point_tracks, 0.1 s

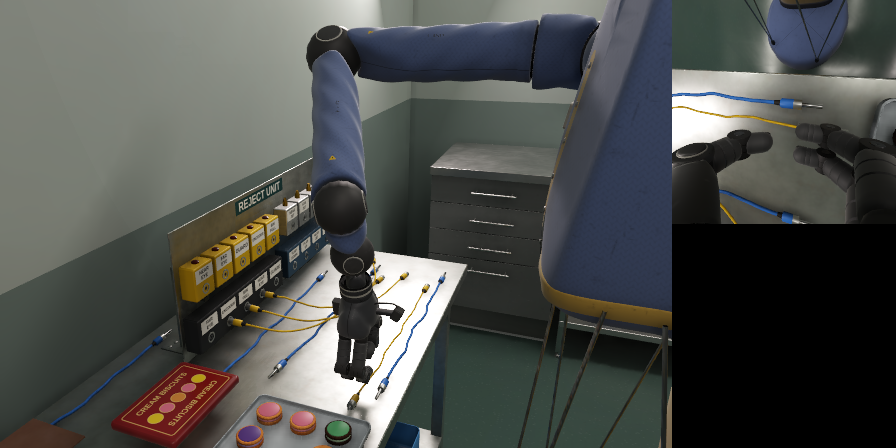R 57 275 1108, 11 85 52, -38 51 -77, 25, tips 0 -25 159, 15 22 161, -15 22 160. Base. Camera 689, -2 -94 -35
0: (358.6, 316.3, 1.046)
1: (367.6, 355.1, 1.125)
2: (360.0, 371.1, 1.091)
3: (0.000, -0.025, 0.159)
4: (0.015, 0.022, 0.161)
5: (-0.015, 0.022, 0.160)
base: (0.000, 0.000, 0.000)

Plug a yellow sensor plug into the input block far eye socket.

0: (359.4, 321.5, 1.050)
1: (368.3, 359.8, 1.129)
2: (360.7, 375.9, 1.094)
4: (0.015, 0.023, 0.161)
5: (-0.015, 0.023, 0.160)
